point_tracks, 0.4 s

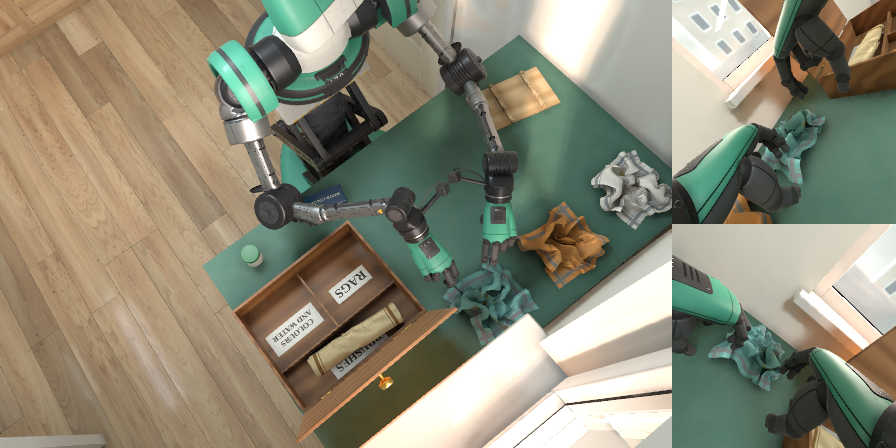R 243 102 1322, 18 40 90, 57 70 -43, 60, tips 15 10 124, 24 84 126, 6 84 125, -10 40 66, -22 39 60. L 369 57 1364, 12 55 83, 8 -84 54, 48, tips 15 -16 125, 23 -79 126, 6 -78 125, -10 -40 66, -22 -39 60. Base. Camera 2203, -12 -33 -93
0: (437.3, 247.9, 1.214)
1: (427.2, 254.2, 1.339)
2: (449.2, 278.8, 1.305)
3: (0.015, 0.010, 0.124)
4: (0.024, 0.084, 0.126)
5: (0.006, 0.084, 0.125)
6: (-0.010, 0.040, 0.066)
7: (-0.022, 0.039, 0.060)
10: (491.7, 219.1, 1.265)
11: (485.4, 234.4, 1.383)
12: (487.2, 258.5, 1.346)
13: (0.015, -0.016, 0.125)
14: (0.023, -0.079, 0.126)
15: (0.006, -0.078, 0.125)
16: (-0.010, -0.040, 0.066)
17: (-0.022, -0.039, 0.060)
base: (0.000, 0.000, 0.000)

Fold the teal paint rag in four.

0: (437.2, 247.9, 1.214)
1: (427.1, 254.1, 1.339)
2: (449.1, 278.9, 1.305)
4: (0.024, 0.085, 0.126)
6: (-0.010, 0.040, 0.067)
10: (486.2, 224.2, 1.282)
11: (481.4, 244.8, 1.393)
12: (486.8, 264.1, 1.356)
13: (0.015, -0.020, 0.125)
14: (0.023, -0.074, 0.126)
15: (0.006, -0.074, 0.125)
16: (-0.010, -0.040, 0.067)
17: (-0.021, -0.039, 0.059)
